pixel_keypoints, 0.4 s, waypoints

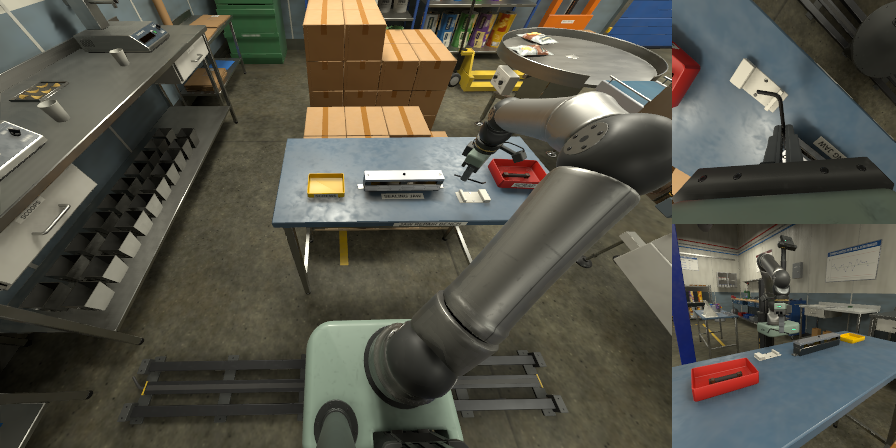R 438 -161 755, 4 51 86, -69 64 -34, 4. Base. Camera 632, 0 -58 -81

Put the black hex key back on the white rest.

R665420519637439531636444538
